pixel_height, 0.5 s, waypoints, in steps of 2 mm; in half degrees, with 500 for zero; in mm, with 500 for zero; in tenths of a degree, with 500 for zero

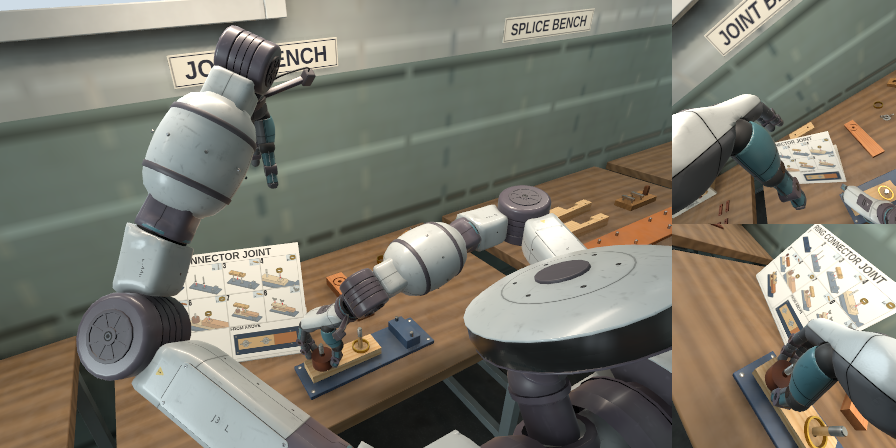R -84 772 748, 0 100 0, -83 0 56, 48, tips 21 22 153, 34 91 155, 9 91 155. L -175 296 803, 0 100 0, 45 0 -89, 119, tips 21 14 152, 30 -130 154, 6 -130 154. Base. Camera 1702, -3 48 88, 100 7 0

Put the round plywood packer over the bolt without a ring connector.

R321353466500500500515t500492500i500509500m500510500 L260168703 B500500500
